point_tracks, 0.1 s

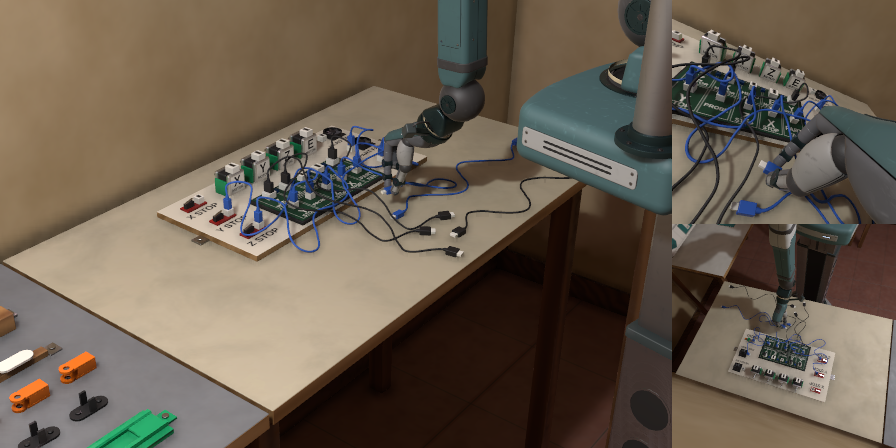R 102 -73 1809, -21 90 39, -46 -44 77, 1, tips 14 35 125, 16 57 126, 6 44 66. Base. Camera 867, -1 -87 -49
0: (406.2, 121.6, 1.762)
1: (393.7, 185.5, 1.801)
2: (387.9, 180.8, 1.817)
3: (0.014, 0.035, 0.125)
4: (0.016, 0.057, 0.126)
5: (0.006, 0.044, 0.066)
base: (0.000, 0.000, 0.000)

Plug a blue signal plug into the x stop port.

0: (404.1, 98.5, 1.745)
1: (390.4, 163.3, 1.783)
2: (385.0, 158.9, 1.799)
3: (0.016, 0.045, 0.122)
4: (0.017, 0.048, 0.124)
5: (0.006, 0.045, 0.065)
